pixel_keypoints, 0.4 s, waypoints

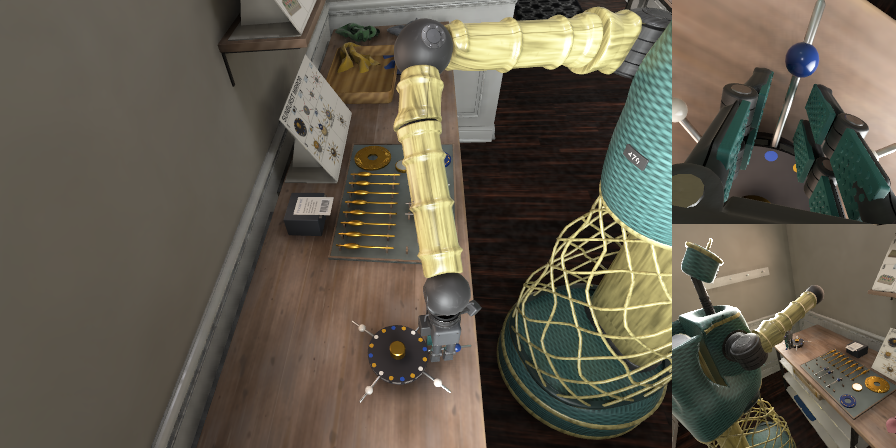R 239 284 960, 13 67 73, 6 73 -68, 29. Camera 966, -13 -67 -73

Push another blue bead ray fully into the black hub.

R606621470600648473604679472
